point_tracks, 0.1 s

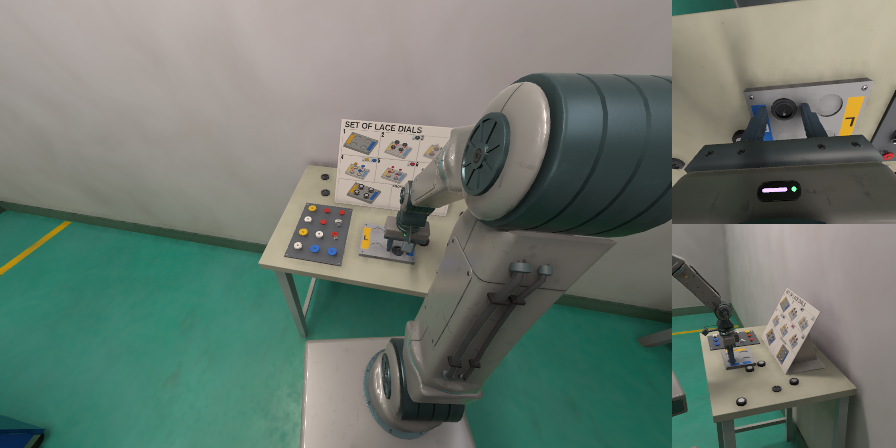R 191 75 681, 2 60 80, -98 -15 13, 48. Base. Camera 582, 0 -67 -74
0: (407.2, 223.8, 0.586)
1: (409.1, 249.4, 0.677)
2: (386.5, 245.8, 0.686)
base: (0.000, 0.000, 0.000)

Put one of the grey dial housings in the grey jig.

0: (406.9, 224.2, 0.588)
1: (408.8, 249.5, 0.679)
2: (386.3, 246.0, 0.688)
base: (0.000, 0.000, -0.001)
